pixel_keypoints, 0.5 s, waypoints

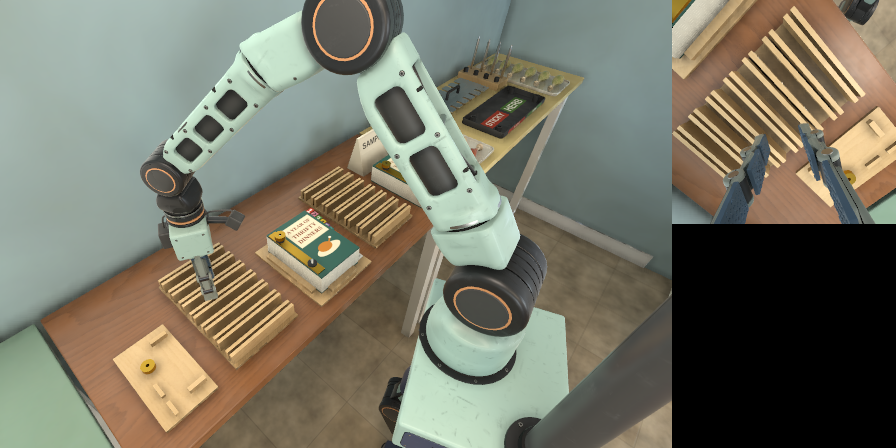R -259 116 788, -3 72 69, 34 66 -67, 41. Base. Camera 744, 2 -72 -69

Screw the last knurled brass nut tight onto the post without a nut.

R307603438316646435336671454 B500500500
